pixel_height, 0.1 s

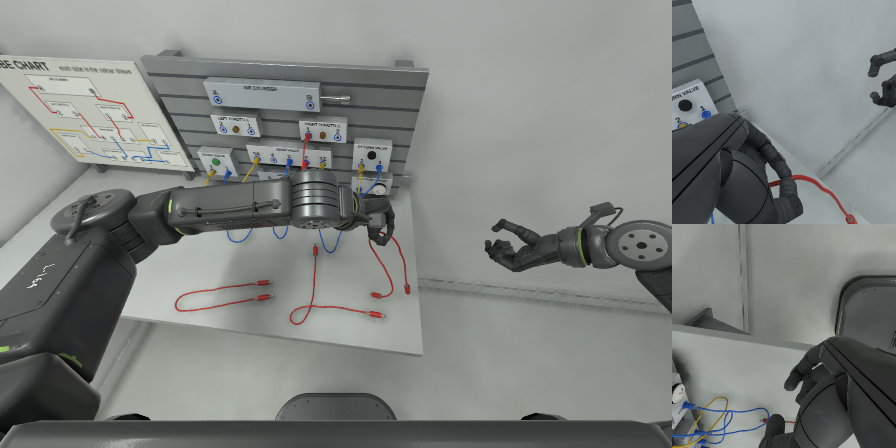R 302 414 299, -74 15 66, 2 98 -20, 15, tips 14 20 91, 14 58 92, 5 37 62, -9 34 55, -18 33 50. L 101 400 284, 44 87 -22, -45 0 -89, 0, tips 15 -31 91, 16 -43 92, 5 -37 52, -9 -36 47, -18 -35 43. Base. Head 0 52. Camera 613, 0 78 62, 100 0 0

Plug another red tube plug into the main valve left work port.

R486234200500500500499t500500500i501500500m500499499r500500500l500500500 L371235185500497500501t502489494i503511492m500500500r500500500l501501501 B500500500 E500499
